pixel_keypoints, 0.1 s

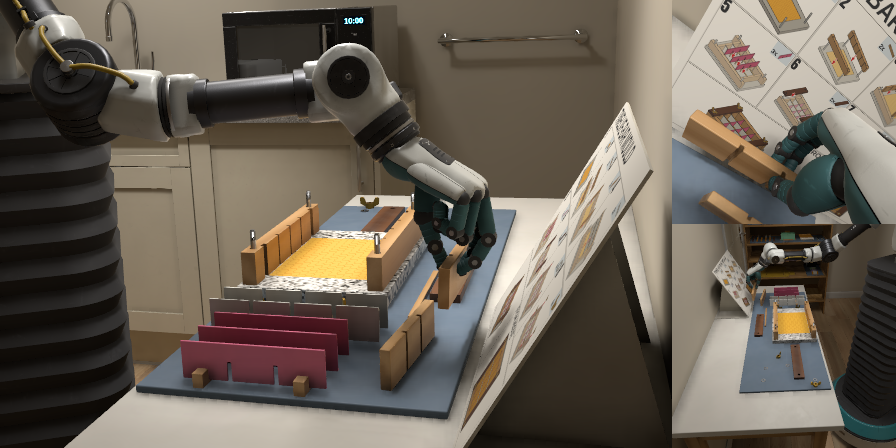R 126 39 946, 4 97 24, 95 3 -30, 6, tips 15 37 124, 24 58 125, 6 58 125, -10 41 57, -22 41 52. Base. Camera 387, -4 -97 -24

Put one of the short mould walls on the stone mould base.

R613379498606543498625543499t503523490i498488495m499488494r500500500l500500500 B500500500
